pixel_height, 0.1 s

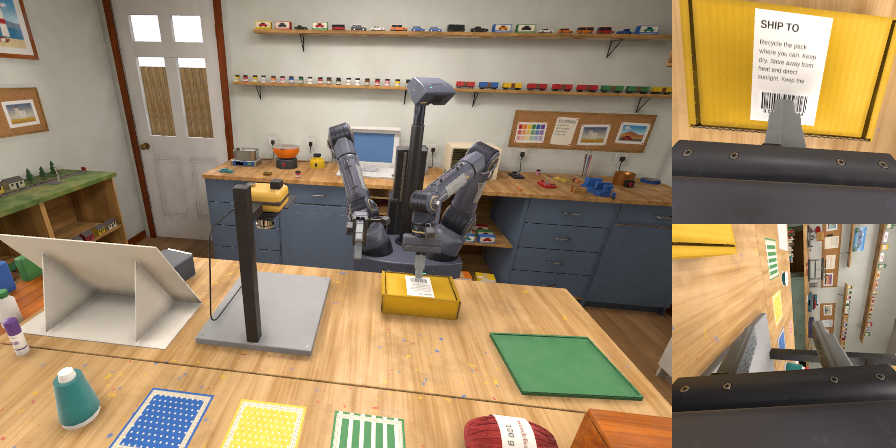R 82 472 939, -10 21 -97, -2 -98 -21, 60. L 271 544 908, -2 97 -25, -99 1 11, 0. Base. Camera 627, 1 39 92, 100 -3 0

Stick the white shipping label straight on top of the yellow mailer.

R358246155 L426262122500500500540 B500500500
